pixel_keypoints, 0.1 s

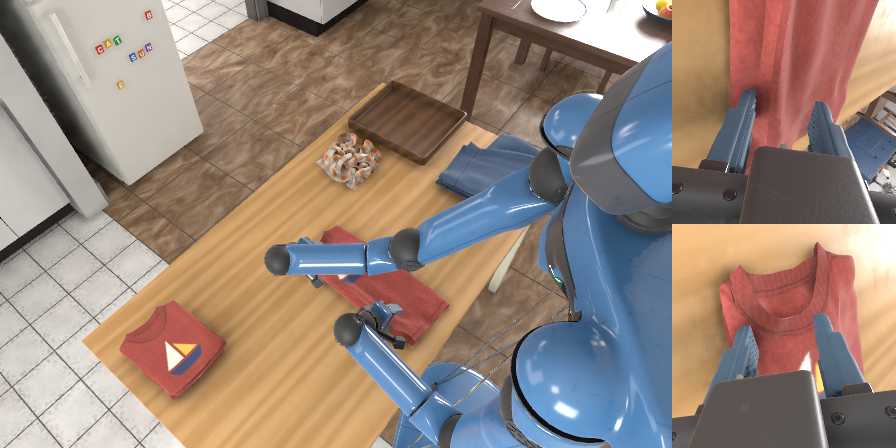R -58 87 1400, 36 0 93, 53 -82 -21, 49. L 146 245 1283, 51 4 86, 50 -82 -27, 46. Base. Camera 1213, -2 -60 -80

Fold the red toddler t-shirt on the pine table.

R461543492472556493485523492 L533644489561619489546651491 B500500500
